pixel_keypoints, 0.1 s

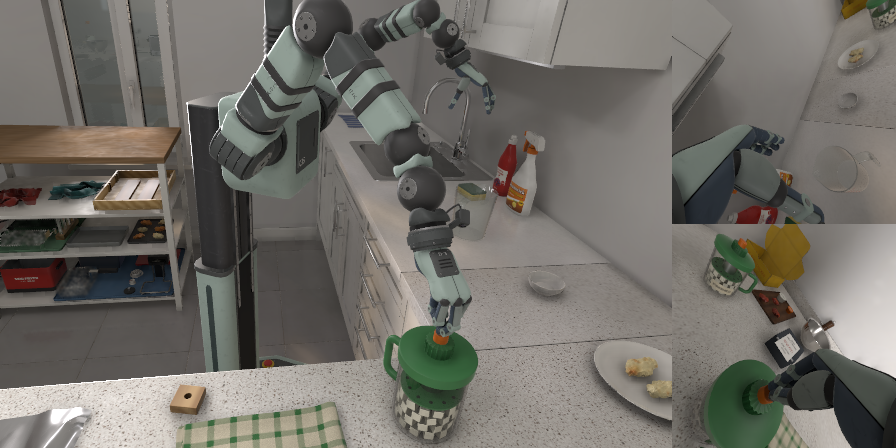R 158 149 635, -6 89 45, 33 45 -83, 0, tips 12 37 105, 20 43 106, 5 44 105, -8 34 53. L 362 -314 1167, -6 89 45, -95 -19 25, 81, tips 13 10 103, 18 -89 104, 3 -89 105, -11 -90 102. Base. Camera 604, 6 -89 -45

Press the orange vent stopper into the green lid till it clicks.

R620551507t501503499i499497499m500497498r500501498 L641256500 B500500500
